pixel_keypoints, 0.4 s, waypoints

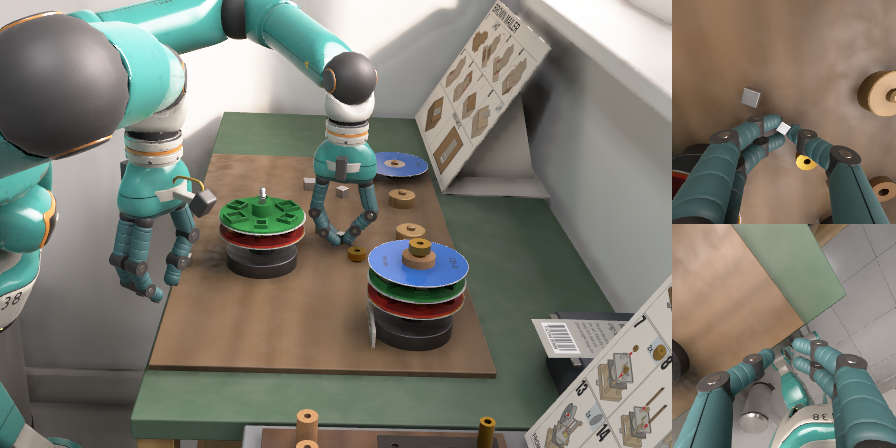R -199 63 945, -5 90 42, -55 33 -77, 19, tips 0 -19 145, 12 18 147, -12 17 147. L 7 14 1233, -5 90 42, 98 12 -13, 3, tips 0 11 146, 12 -12 147, -12 -6 146. Base. Camera 567, 5 -90 -43

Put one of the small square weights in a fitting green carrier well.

R320435500334573498313590502t500501500i500500500m500500500 L500349466502468469489467467t500496499i500505498m500500500 B500500500
